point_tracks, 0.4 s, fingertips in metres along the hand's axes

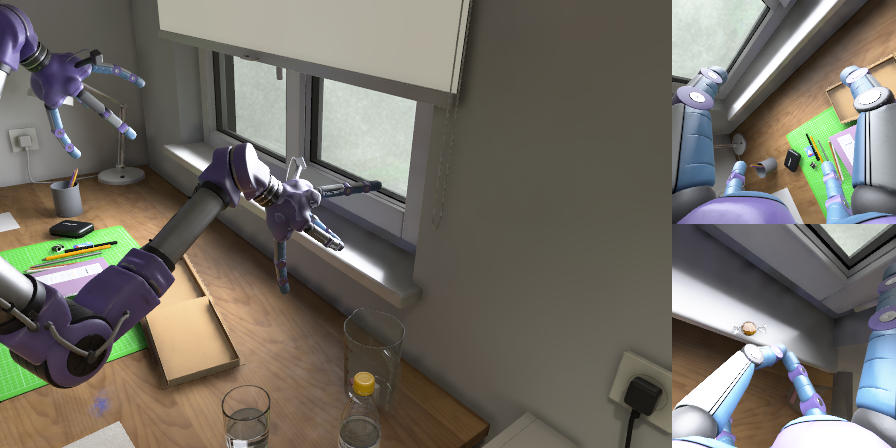R -2 38 1069, 66 52 54, 35 43 -83, 0, tips 0 -8 179, 146 0 158, 0 9 180, -145 0 158. L -534 -250 1178, 37 44 82, 70 44 -56, 195, tips 0 110 179, 110 0 179, 0 -110 179, -110 0 179. Camera 523, 4 -91 -42
0: (293.5, 210.8, 1.004)
1: (332.2, 238.7, 1.077)
2: (335.5, 243.0, 1.060)
3 thumb: (0.000, -0.008, 0.179)
4 index: (0.146, 0.000, 0.158)
5 middle: (0.000, 0.009, 0.180)
6 ring: (-0.145, 0.000, 0.158)
10: (63.7, 80.7, 1.080)
11: (127.2, 131.3, 1.118)
12: (85.6, 101.1, 1.238)
13 thumb: (0.000, 0.110, 0.179)
14 index: (0.110, 0.000, 0.179)
15 middle: (0.000, -0.110, 0.179)
16 ring: (-0.110, 0.000, 0.179)

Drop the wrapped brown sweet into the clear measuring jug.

0: (293.5, 210.7, 1.004)
1: (320.0, 222.7, 1.144)
2: (349.7, 261.7, 0.994)
3 thumb: (0.000, -0.100, 0.182)
4 index: (0.146, 0.000, 0.157)
5 middle: (0.000, 0.102, 0.182)
6 ring: (-0.146, 0.000, 0.157)
10: (63.8, 80.7, 1.080)
11: (127.3, 131.3, 1.118)
12: (85.6, 101.1, 1.238)
